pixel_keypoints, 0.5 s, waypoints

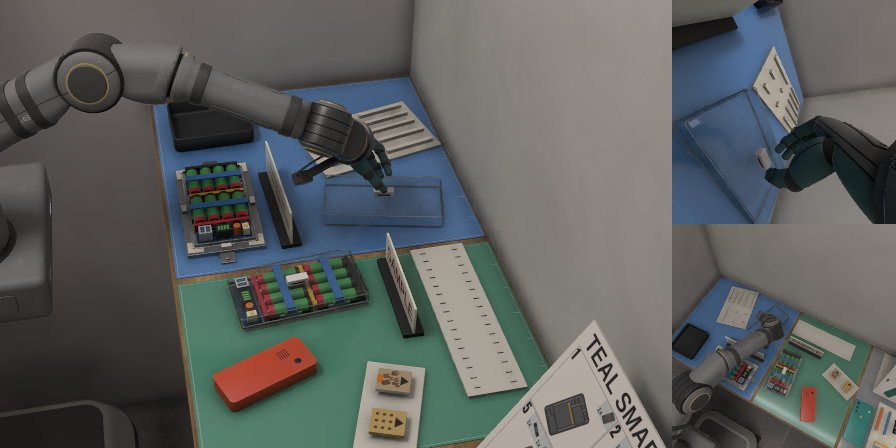R 70 -68 1581, 49 66 56, 3 -66 75, 22, tips 13 22 104, 18 57 105, 4 57 105. Base. Camera 1043, 1 -75 -66

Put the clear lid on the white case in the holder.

R507361507545455508544432506t500502500i500497500m500498500 B500500500
